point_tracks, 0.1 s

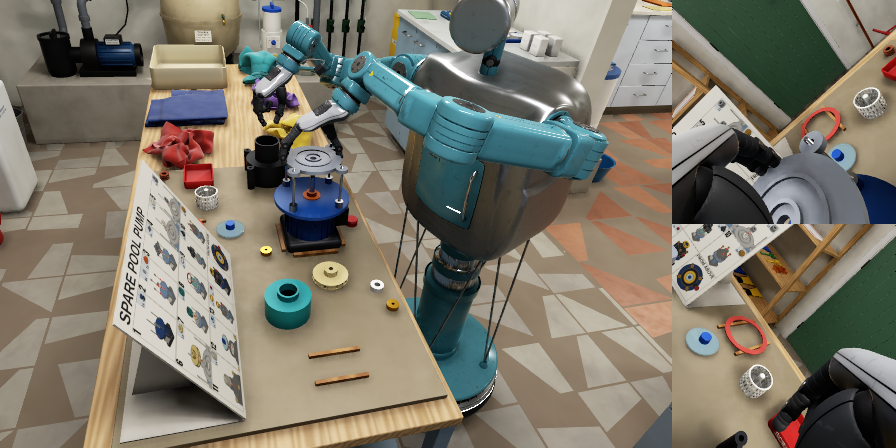R -174 -274 1233, -7 80 59, -83 28 -48, 10, tips 15 29 124, 16 65 125, 6 43 74. L -57 -150 1050, -11 82 57, 95 -9 31, 96, tips 16 22 118, 22 -107 123, 5 -109 124. Base. Camera 735, 7 -80 -59
0: (268.4, 74.5, 1.161)
1: (274.2, 118.4, 1.240)
2: (264.0, 120.4, 1.226)
3: (0.015, 0.029, 0.124)
4: (0.016, 0.065, 0.125)
5: (0.006, 0.043, 0.074)
10: (314.1, 105.4, 0.982)
11: (334.0, 155.3, 1.068)
12: (284.4, 157.6, 1.032)
13: (0.016, 0.022, 0.118)
14: (0.022, -0.107, 0.123)
15: (0.005, -0.109, 0.124)
base: (0.000, 0.000, 0.000)

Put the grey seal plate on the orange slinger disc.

0: (268.3, 74.5, 1.161)
1: (274.1, 118.4, 1.240)
2: (263.9, 120.4, 1.226)
10: (313.6, 115.1, 0.995)
11: (333.3, 163.6, 1.081)
12: (284.3, 166.2, 1.045)
13: (0.013, 0.010, 0.122)
14: (0.019, -0.087, 0.127)
15: (0.007, -0.097, 0.126)
